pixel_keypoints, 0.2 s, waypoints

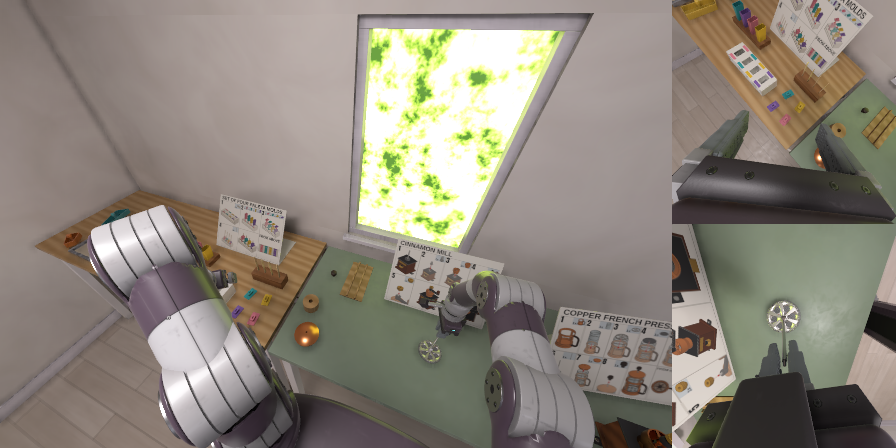R 369 378 848, 0 76 65, -19 63 -75, 15. L -362 177 727, -21 23 95, 95 -19 25, 94. Base. Camera 1869, 0 -76 -65

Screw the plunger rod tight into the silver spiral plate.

R614632501599651500607666501 L367586500400579500359593501 B499500500
